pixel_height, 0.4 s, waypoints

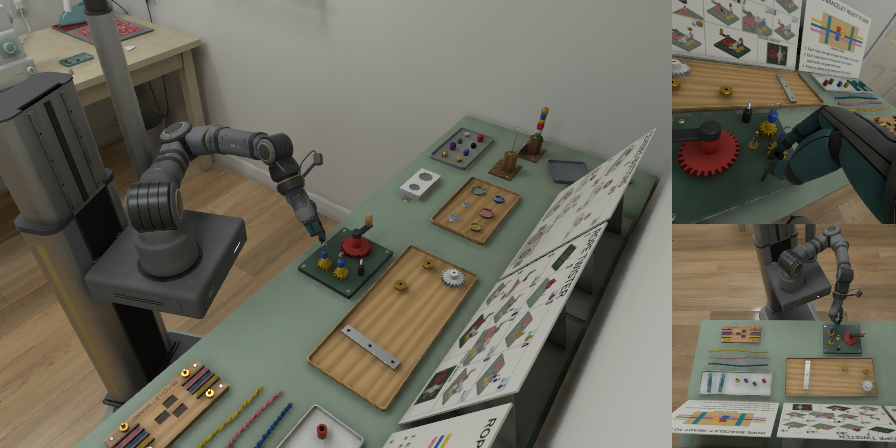R -33 745 850, 41 91 5, 13 0 -99, 4, tips 14 28 104, 14 50 106, 6 38 53. Base. Camera 826, 0 65 76, 100 0 0

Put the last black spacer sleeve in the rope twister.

R320236069500500500497t501511497i501490497m500500500 B500500500
